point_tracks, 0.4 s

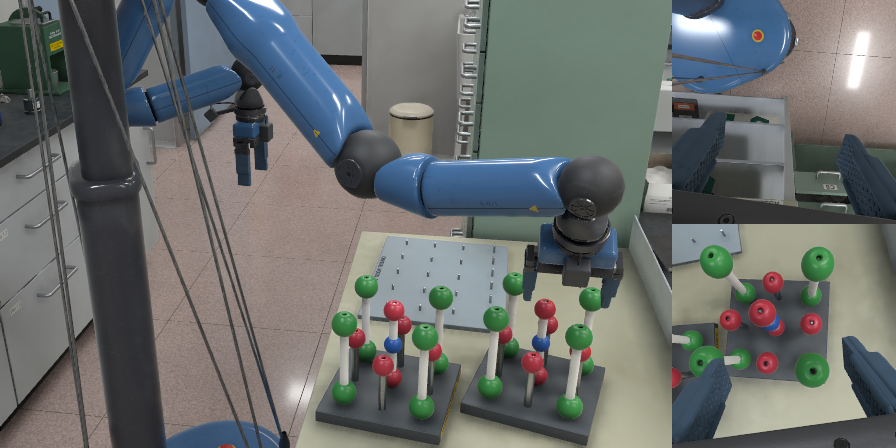R 323 95 1109, 10 62 78, 98 8 -18, 94. L -185 -116 1772, 0 91 40, 27 -39 88, 94. Base. Camera 761, 0 -91 -41
0: (577.7, 238.7, 1.016)
1: (523.8, 287.2, 1.119)
2: (608.0, 294.8, 1.098)
10: (249.7, 119.3, 1.723)
11: (261.0, 163.0, 1.822)
12: (242.7, 179.9, 1.721)
base: (0.000, 0.000, 0.000)

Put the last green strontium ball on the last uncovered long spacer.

done
